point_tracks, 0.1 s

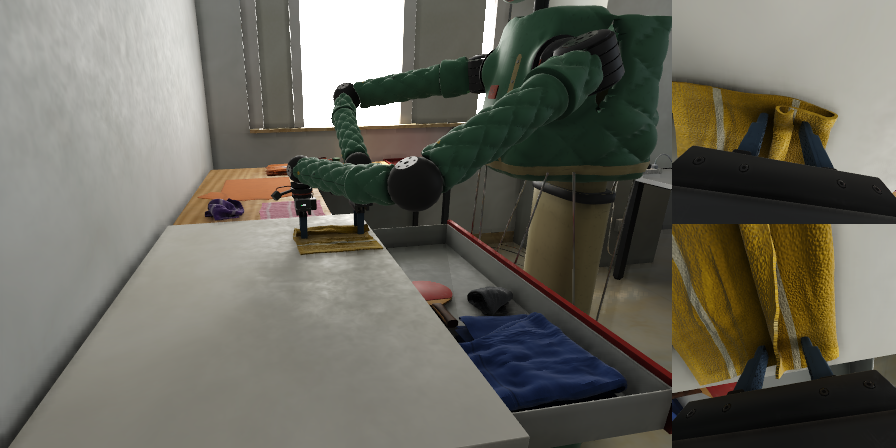R 77 13 1357, 2 96 30, -15 -29 95, 47. L -107 27 1333, 2 96 29, -15 -28 95, 44. Base. Camera 1285, -2 -95 -32
0: (357.5, 191.9, 1.322)
1: (360.0, 229.9, 1.325)
2: (355.8, 224.0, 1.389)
10: (301.0, 195.8, 1.298)
11: (301.9, 228.4, 1.364)
12: (303.4, 234.3, 1.303)
base: (0.000, 0.000, 0.000)

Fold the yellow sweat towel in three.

0: (358.3, 193.0, 1.310)
1: (360.9, 231.4, 1.312)
2: (356.6, 225.5, 1.375)
10: (301.3, 197.0, 1.286)
11: (302.2, 230.0, 1.350)
12: (303.7, 235.9, 1.289)
